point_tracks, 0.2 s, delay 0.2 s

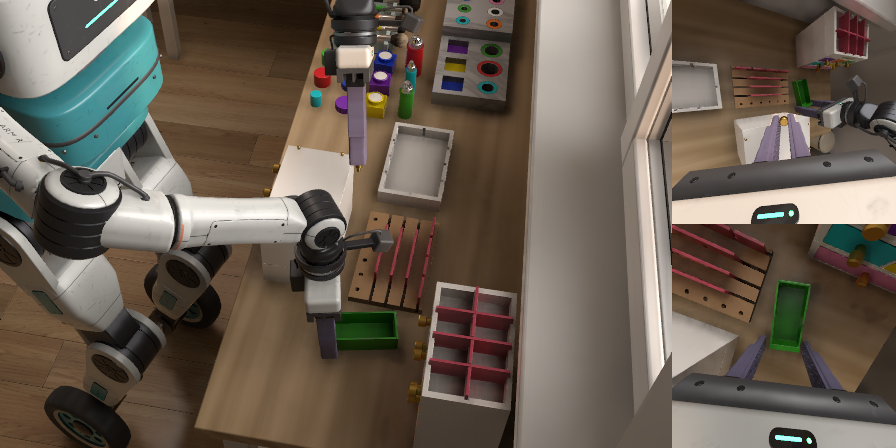R -11 160 1268, 5 64 76, 2 76 -64, 66. L 33 -104 1263, 3 95 30, -9 30 -95, 15. Base. Camera 1090, 0 -65 -76
0: (322.9, 282.0, 1.176)
1: (327.3, 305.1, 1.296)
2: (328.0, 353.2, 1.240)
10: (355.2, 74.4, 1.228)
11: (356.4, 156.9, 1.247)
12: (357.8, 151.8, 1.280)
base: (0.000, 0.000, 0.000)

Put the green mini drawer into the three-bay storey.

0: (322.8, 282.0, 1.176)
1: (327.5, 315.9, 1.283)
2: (327.9, 341.7, 1.253)
10: (355.2, 74.4, 1.228)
11: (356.7, 155.8, 1.254)
12: (357.5, 152.8, 1.273)
